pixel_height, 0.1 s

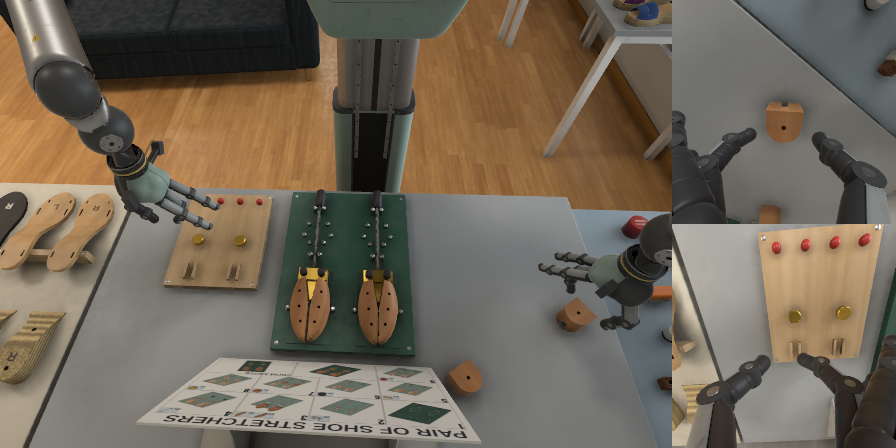R -366 639 462, 0 100 0, 100 0 -5, 30, tips 0 -25 145, 23 103 129, 0 23 147, -23 98 133. L 471 712 294, 0 100 0, 49 0 -87, 64, tips 0 42 145, 23 -103 129, 0 -40 146, -23 -101 131. Base. Camera 775, -2 82 57, 100 2 0

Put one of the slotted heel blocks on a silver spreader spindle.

R164216136500500500499t500501500i500500500m500500500r500504496 L587304059500499500500t500500500i500500500m500499500r500498498 B500500500
